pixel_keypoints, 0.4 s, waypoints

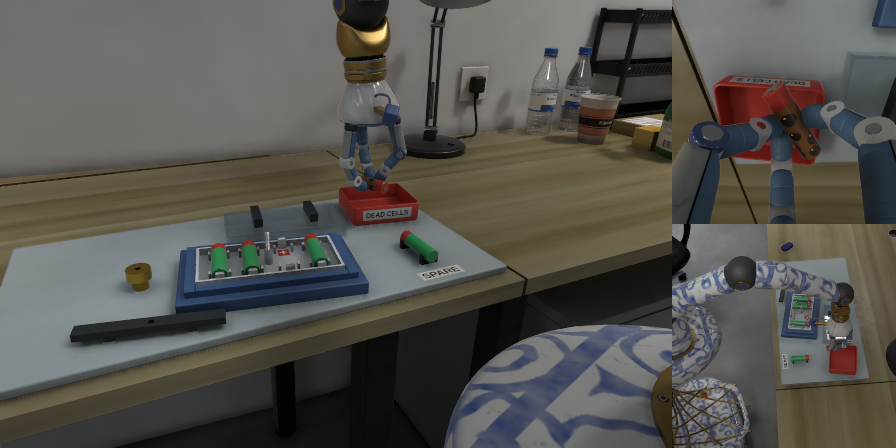R 56 -71 750, 9 90 43, -97 -2 25, 10, tips 0 -9 144, 21 12 146, -6 1 143. Base. Camera 326, 1 -91 -41

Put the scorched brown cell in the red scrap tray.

R552315555553428547543424552t500516490i476483485m520493486 B500500500
